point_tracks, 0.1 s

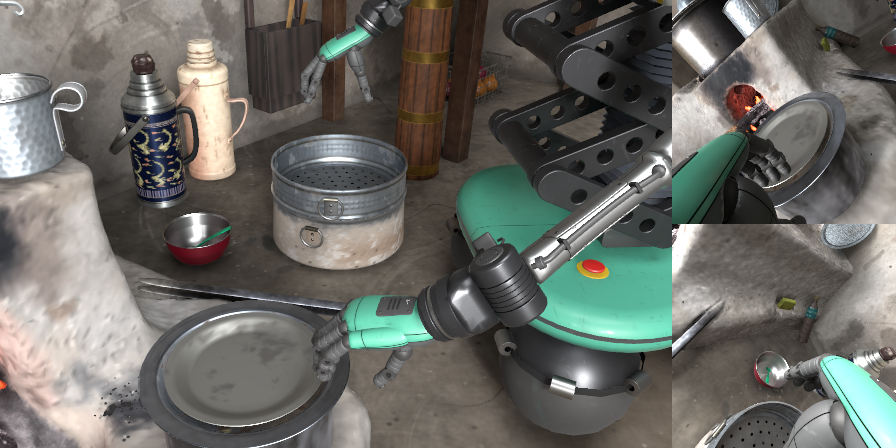R 4 -248 1176, -1 86 51, -100 2 -6, 96, tips 15 -12 123, 21 106 124, 4 106 125, -13 107 122, -28 104 102. L 25 169 715, -25 80 55, 93 36 -10, 45, tips 15 -17 125, 21 -77 125, 4 -77 125, -12 -77 122, -27 -79 109. Camera 668, 1 -86 -51
0: (337.7, 32.7, 1.116)
1: (366.6, 95.4, 1.180)
2: (307.2, 96.0, 1.173)
3: (0.015, -0.012, 0.123)
4: (0.021, 0.106, 0.124)
5: (0.004, 0.106, 0.125)
6: (-0.013, 0.107, 0.122)
7: (-0.028, 0.104, 0.102)
10: (386.3, 291.6, 0.649)
11: (381.9, 376.6, 0.712)
12: (330.9, 355.6, 0.718)
13: (0.015, -0.017, 0.125)
14: (0.021, -0.077, 0.125)
15: (0.004, -0.077, 0.125)
16: (-0.012, -0.077, 0.122)
17: (-0.027, -0.079, 0.109)

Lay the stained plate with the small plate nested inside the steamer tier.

10: (386.5, 293.9, 0.649)
11: (382.2, 378.8, 0.712)
12: (331.0, 357.6, 0.719)
13: (0.015, -0.016, 0.125)
14: (0.021, -0.077, 0.126)
15: (0.004, -0.077, 0.126)
